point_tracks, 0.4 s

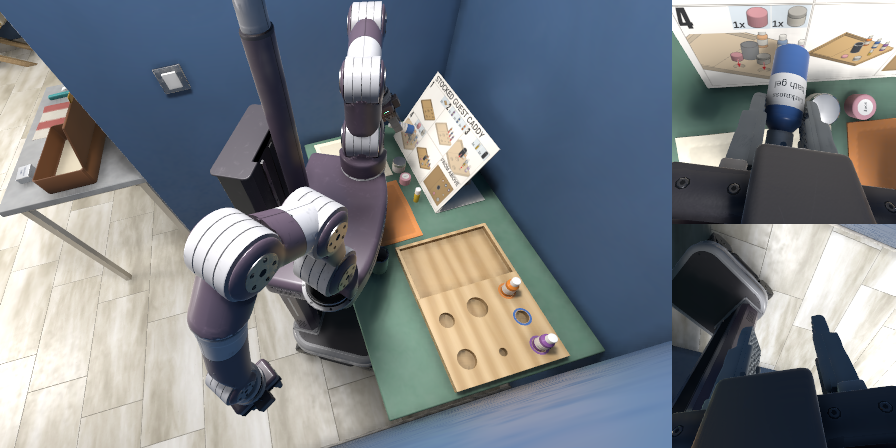R -156 376 721, 8 54 84, -71 62 -34, 48. L 227 -367 1191, 54 47 70, 3 82 -57, 32. Base. Camera 973, -7 -54 -84
0: (249.4, 384.2, 0.621)
1: (277.3, 379.0, 0.732)
2: (253.4, 403.2, 0.710)
10: (382.1, 99.9, 1.107)
11: (397.3, 128.4, 1.176)
12: (395.4, 119.3, 1.206)
base: (0.000, 0.000, 0.000)

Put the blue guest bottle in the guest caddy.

0: (249.4, 384.5, 0.621)
1: (277.3, 379.2, 0.732)
2: (253.4, 403.4, 0.709)
10: (395.4, 104.5, 1.072)
11: (403.3, 137.6, 1.142)
12: (404.9, 129.5, 1.168)
